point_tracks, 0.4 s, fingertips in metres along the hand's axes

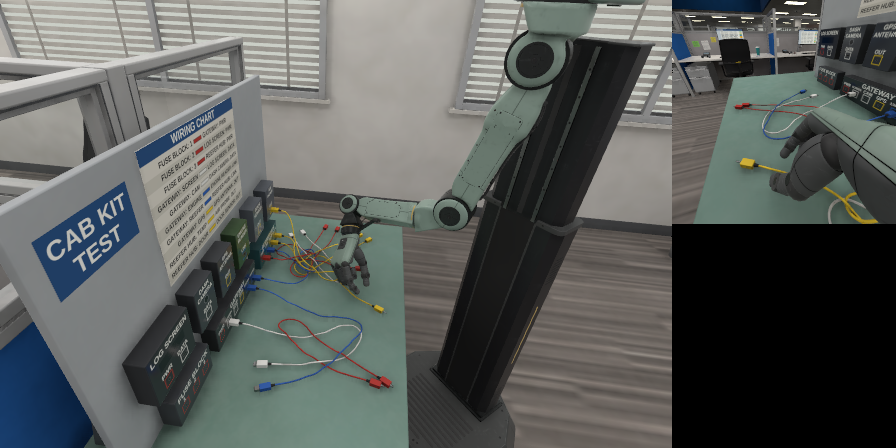R 78 194 1140, 40 91 12, -66 37 -65, 16, tips 19 32 149, 20 81 150, 8 52 89, -13 48 79. Base. Camera 816, 4 -85 -53
0: (344.6, 250.1, 1.126)
1: (363.0, 281.6, 1.152)
2: (356.1, 287.0, 1.128)
3 thumb: (0.019, 0.032, 0.149)
4 index: (0.020, 0.081, 0.150)
5 middle: (0.008, 0.052, 0.089)
6 ring: (-0.013, 0.048, 0.079)
base: (0.000, 0.000, 0.000)

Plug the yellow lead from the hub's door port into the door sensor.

0: (348.8, 253.1, 1.114)
1: (367.6, 284.5, 1.141)
2: (361.0, 290.2, 1.117)
6 ring: (-0.013, 0.049, 0.079)
